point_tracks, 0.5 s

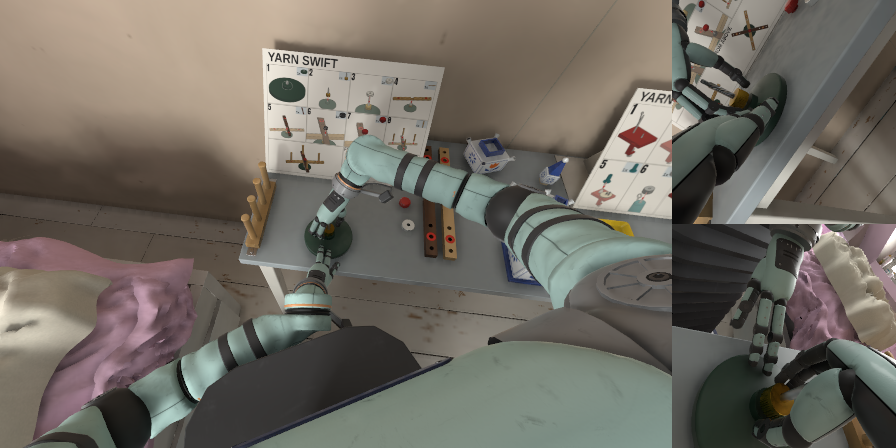R -15 12 716, -3 49 87, -78 53 -33, 37, tips 13 14 104, 18 64 105, 4 64 105. L -45 141 690, -17 44 88, -19 86 -47, 25, tips 46 -87 63, 22 -121 81, 4 -129 85. Base. Camera 671, 4 -49 -87
0: (329.7, 200.3, 0.611)
1: (338.0, 221.8, 0.725)
2: (319.2, 234.7, 0.706)
3: (0.013, 0.014, 0.104)
4: (0.018, 0.064, 0.105)
5: (0.004, 0.064, 0.105)
10: (322.2, 268.5, 0.584)
11: (313.1, 293.9, 0.679)
12: (317.4, 275.2, 0.700)
13: (0.046, -0.087, 0.063)
14: (0.022, -0.121, 0.081)
15: (0.004, -0.129, 0.085)
base: (0.000, 0.000, 0.000)

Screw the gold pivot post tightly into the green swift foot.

0: (328.7, 199.1, 0.613)
1: (325.6, 217.3, 0.730)
2: (330.0, 237.7, 0.703)
3: (0.013, 0.015, 0.104)
4: (0.018, 0.063, 0.105)
10: (322.2, 267.8, 0.589)
11: (312.9, 293.8, 0.683)
12: (316.9, 276.8, 0.703)
14: (0.022, -0.120, 0.081)
15: (0.006, -0.123, 0.092)
